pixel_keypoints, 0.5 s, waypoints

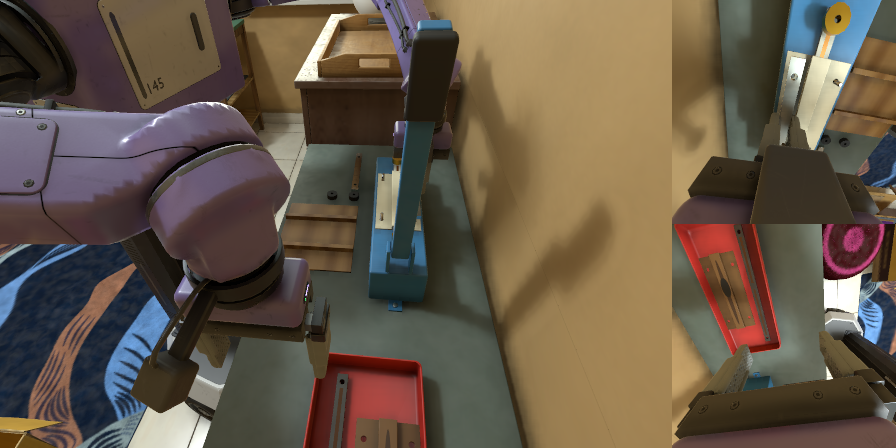R -67 130 349, 4 74 67, -99 -5 11, 94. L 154 -76 681, 4 74 68, -99 -5 12, 15. Base. Camera 524, -4 -74 -67

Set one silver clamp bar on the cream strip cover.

R407579499 L584360508569443507585444508 B500500500
